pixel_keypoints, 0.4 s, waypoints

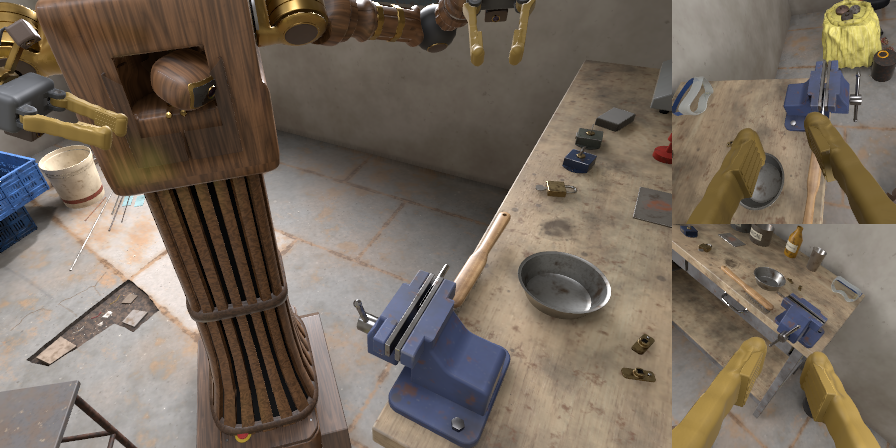R -294 -122 592, 94 30 14, -5 55 -83, 28. L 220 -236 629, -13 95 -28, -97 -6 25, 32. Camera 609, -7 -77 -63

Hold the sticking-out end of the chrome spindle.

R210340534303383501296393540 L659168506633276515675276511
